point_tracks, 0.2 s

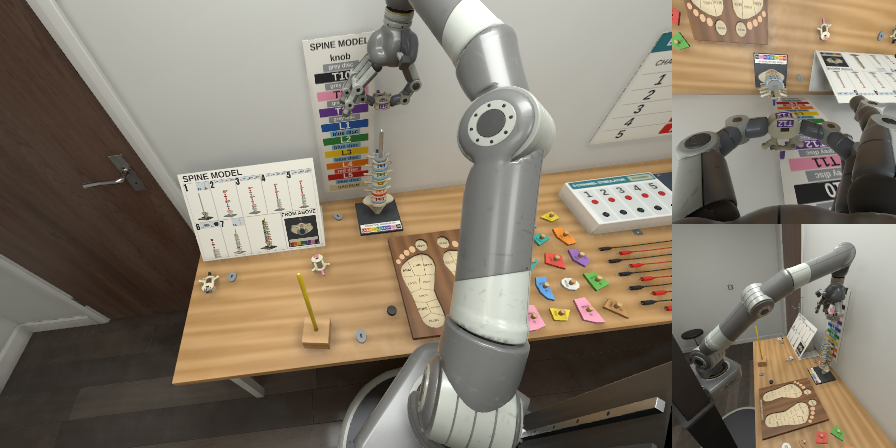R 117 -306 776, -6 64 77, -99 3 -11, 36, tips 0 -30 158, 30 94 176, 0 29 160, -30 94 176. Base. Camera 858, -8 -63 -77
0: (390.6, 52.0, 0.684)
1: (391.9, 102.6, 0.779)
2: (370.3, 102.4, 0.773)
3: (0.000, -0.030, 0.158)
4: (0.030, 0.094, 0.176)
5: (0.000, 0.029, 0.160)
6: (-0.030, 0.094, 0.176)
base: (0.000, 0.000, 0.000)

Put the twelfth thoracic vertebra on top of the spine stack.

0: (390.2, 55.3, 0.688)
1: (389.0, 105.2, 0.782)
2: (373.1, 105.1, 0.778)
3: (0.000, -0.024, 0.156)
5: (0.000, 0.018, 0.156)
